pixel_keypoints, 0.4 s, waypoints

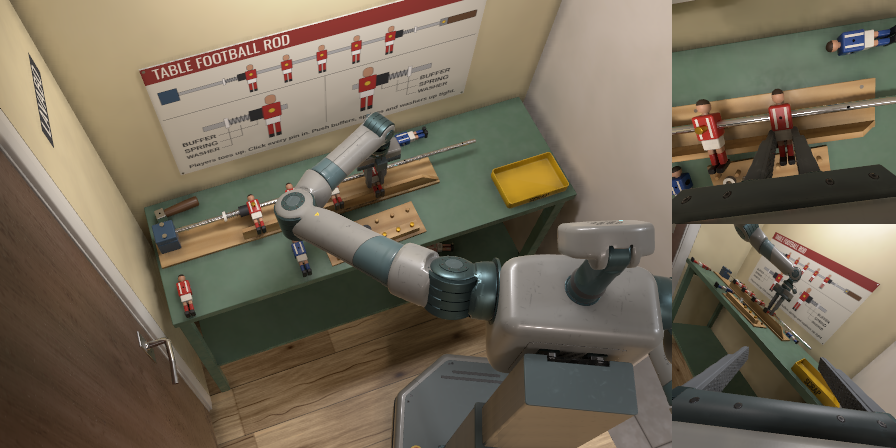R 607 92 1840, -73 -54 42, 55 -83 -11, 128. L 115 -127 2006, 1 48 88, 94 -30 15, 27. Base. Camera 1791, -1 -46 -89

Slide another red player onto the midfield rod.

R760586500 L537402499538434498532437500
